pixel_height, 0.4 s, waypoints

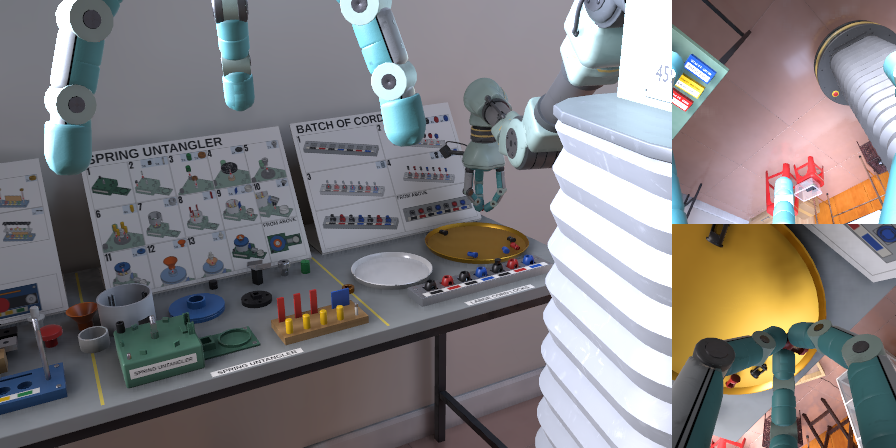R 306 483 1399, -1 100 1, 88 0 48, 5, tips 0 -6 146, 11 6 146, -11 6 146. L -49 56 317, 0 100 0, -15 0 99, 142, tips 0 82 147, 71 -41 147, -71 -41 147. Base. Camera 553, -2 34 94, 100 5 0

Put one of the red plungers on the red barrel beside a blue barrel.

R483198088510462502495t500502498i495497498m505497497 L240111497500500500500 B500500500
